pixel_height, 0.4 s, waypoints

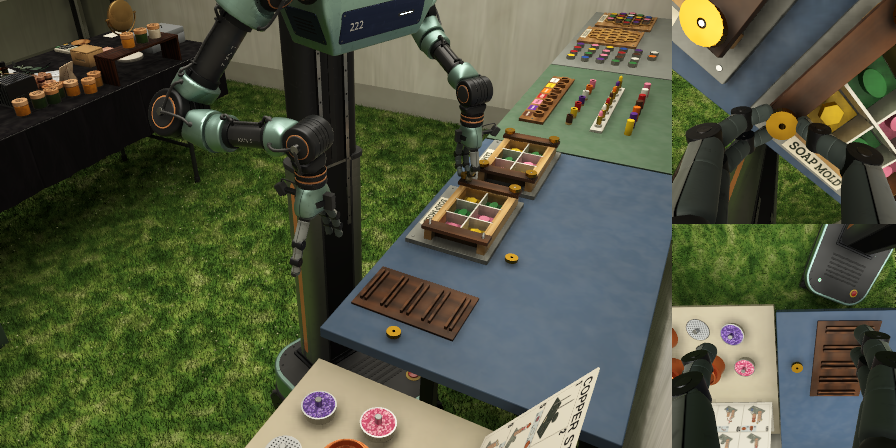R -64 689 970, 0 100 0, 48 0 88, 126, tips 0 -75 146, 12 74 147, -12 74 147. L 330 803 1461, 0 100 0, 22 0 -98, 19, tips 0 18 145, 12 -18 146, -12 -17 146. Base. Camera 881, -2 55 84, 100 4 0

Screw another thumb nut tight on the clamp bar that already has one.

R315247192m500500500 L466173076500502500485t500482492i500515494m500513495
